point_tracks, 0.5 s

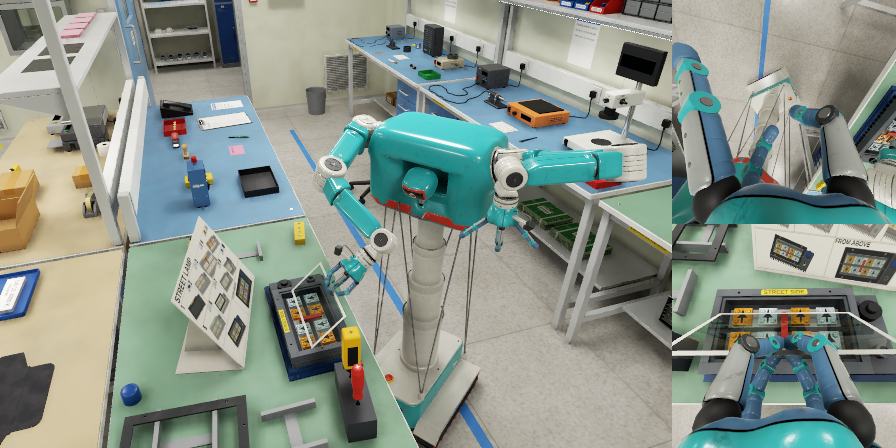R -17 193 1445, -73 67 14, 24 5 97, 4, tips 0 -7 121, 8 0 121, 0 10 120, -10 0 120. L 441 54 1331, 3 84 54, -29 52 -80, 22, tips 0 18 123, 95 0 110, 0 -18 124, -96 0 108. Base. Camera 1071, -3 -85 -53
0: (359.2, 261.8, 1.427)
1: (328.2, 288.8, 1.433)
2: (330.3, 288.2, 1.456)
3: (0.000, -0.007, 0.121)
4: (0.008, 0.000, 0.121)
5: (0.000, 0.010, 0.120)
6: (-0.010, 0.000, 0.120)
10: (503.7, 204.9, 1.266)
11: (496.8, 247.3, 1.314)
12: (497.1, 238.8, 1.347)
13: (0.000, 0.018, 0.123)
14: (0.095, 0.000, 0.110)
15: (0.000, -0.018, 0.124)
16: (-0.096, 0.000, 0.108)
base: (0.000, 0.000, 0.000)

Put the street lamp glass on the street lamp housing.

0: (365.3, 267.6, 1.445)
1: (334.7, 294.1, 1.452)
2: (336.3, 293.6, 1.472)
3: (0.000, 0.003, 0.114)
4: (-0.006, -0.003, 0.112)
5: (0.000, 0.002, 0.116)
6: (0.001, -0.003, 0.114)
10: (503.8, 204.8, 1.266)
11: (496.9, 247.3, 1.314)
12: (497.2, 238.6, 1.348)
13: (0.000, 0.017, 0.123)
14: (0.097, 0.000, 0.108)
16: (-0.096, 0.000, 0.109)
